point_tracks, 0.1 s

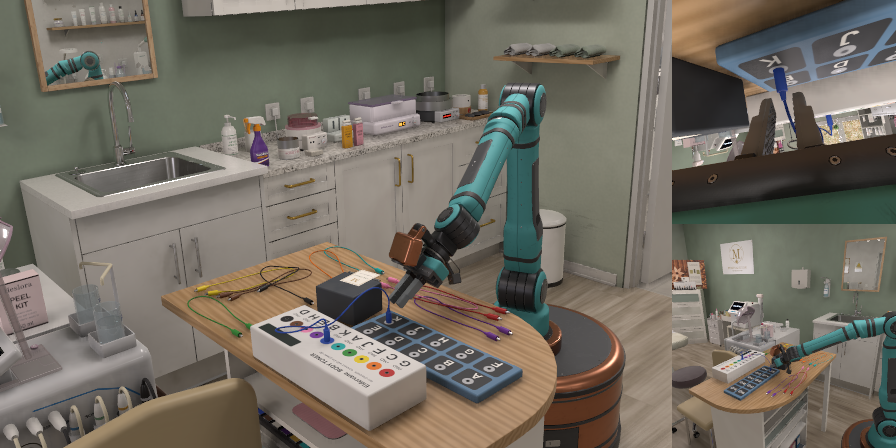R 142 173 1567, -64 74 -19, 53 25 -81, 19. Base. Camera 740, -6 -95 -32
0: (429.1, 259.1, 1.591)
1: (391.7, 295.8, 1.583)
2: (402.1, 301.5, 1.551)
base: (0.000, 0.000, 0.000)

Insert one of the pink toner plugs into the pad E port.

0: (426.2, 242.0, 1.586)
1: (394.1, 283.4, 1.573)
2: (406.5, 288.2, 1.545)
